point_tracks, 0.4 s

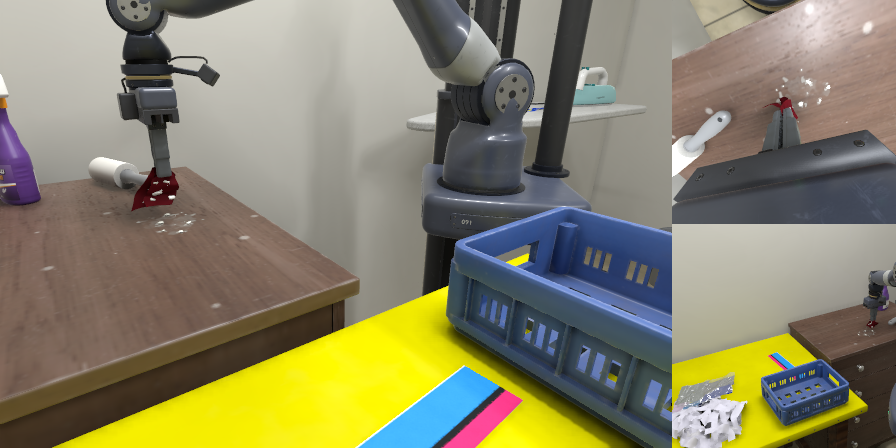R -270 -87 649, 0 94 35, 53 30 -80, 2. Camera 1027, 0 -94 -35
0: (149.6, 86.3, 0.607)
1: (160.3, 165.9, 0.657)
2: (163.1, 168.6, 0.640)

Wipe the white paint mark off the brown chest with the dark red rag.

0: (147.1, 86.1, 0.617)
1: (157.8, 164.5, 0.667)
2: (160.3, 166.9, 0.651)
